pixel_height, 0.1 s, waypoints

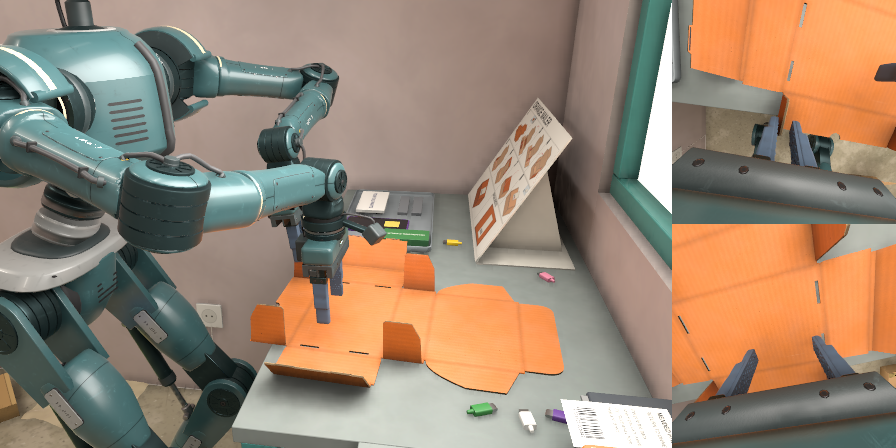R -15 468 827, 5 100 2, -24 3 -97, 76. L -71 460 1000, 16 98 -7, -24 -3 -97, 17. Base. Camera 519, 0 37 93, 100 1 0

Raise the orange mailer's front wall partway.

R333310034503500499501 L300251057502500493492 B500500500
